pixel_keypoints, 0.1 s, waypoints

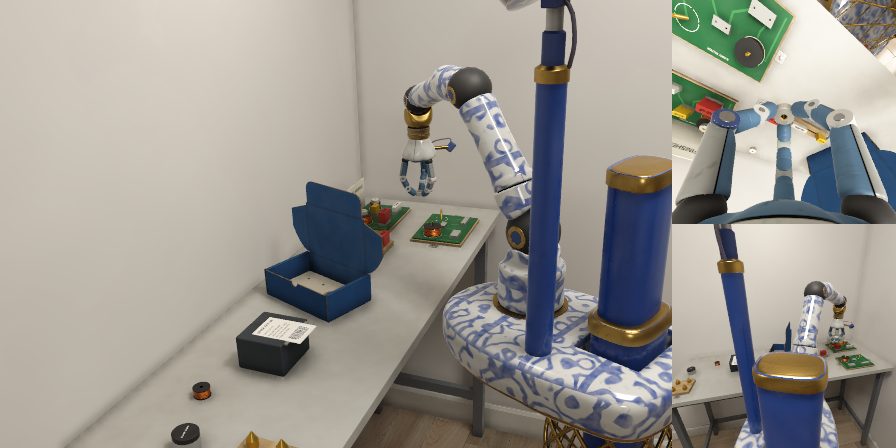R 230 -93 1989, 6 93 36, -39 35 -85, 19, tips 0 -17 146, 16 9 146, -15 8 146. Base. Camera 1691, -6 -93 -37

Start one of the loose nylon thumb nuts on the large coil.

R591408536592466533590470539t500516492i481489489m520488488 B501500500
